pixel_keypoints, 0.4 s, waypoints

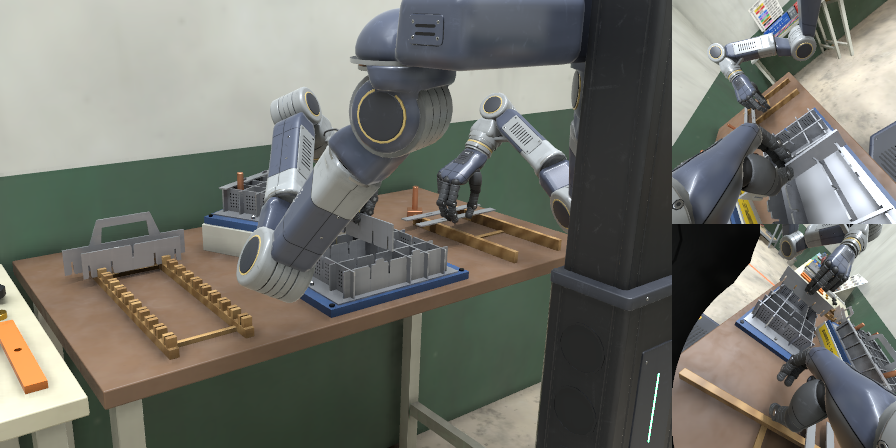R 268 -21 1512, 0 96 29, -83 17 -53, 32, tips 15 23 125, 23 70 125, 6 70 125, -10 40 67, -22 39 60. L 43 -15 1300, 5 95 31, -81 22 -54, 0, tips 15 -42 123, 23 -53 125, 7 -53 125, -9 -40 61, -18 -34 62. Base. Camera 505, 0 -95 -30

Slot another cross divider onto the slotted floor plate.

R626402500632481501613487499t500500499i500500500m500500500r499500500l500500500 L524399505523494506531491505t505465479i496519491m497519488r500500499l501500500 B500500500
